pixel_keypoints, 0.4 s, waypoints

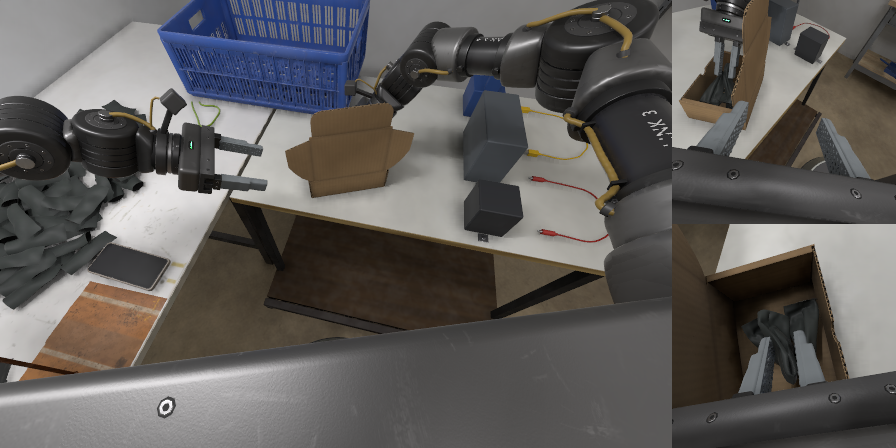R 24 -190 699, -57 53 63, -19 -83 53, 22. L -142 -103 489, 87 5 48, 23 83 -50, 75. Base. Camera 576, 0 -51 -86

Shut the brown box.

R605260358561335364556317366 L352401507428450499426391499 B500500500
